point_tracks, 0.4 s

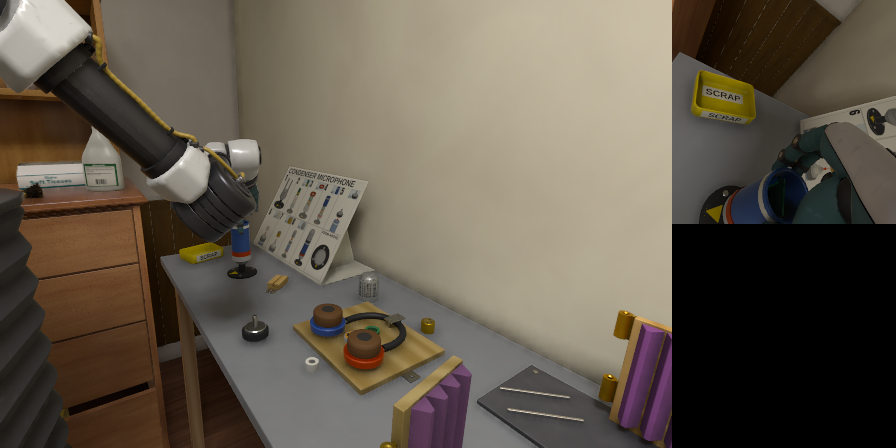R -262 6 984, -2 97 26, -30 -25 92, 40, tips 13 19 124, 25 73 126, 5 75 125, -10 40 61, -21 39 55. Base. Camera 402, 2 -97 -26
0: (236.1, 181.1, 0.953)
1: (239.0, 228.1, 0.956)
2: (237.8, 222.4, 1.011)
3: (0.013, 0.019, 0.124)
4: (0.025, 0.073, 0.126)
5: (0.005, 0.075, 0.125)
6: (-0.010, 0.040, 0.061)
7: (-0.021, 0.039, 0.055)
base: (0.000, 0.000, 0.000)

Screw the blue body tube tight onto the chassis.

0: (235.8, 180.6, 0.953)
1: (232.8, 226.8, 0.964)
2: (243.8, 222.9, 1.004)
3: (0.019, 0.059, 0.110)
4: (0.021, 0.050, 0.119)
5: (0.005, 0.052, 0.117)
6: (-0.010, 0.041, 0.058)
7: (-0.021, 0.040, 0.053)
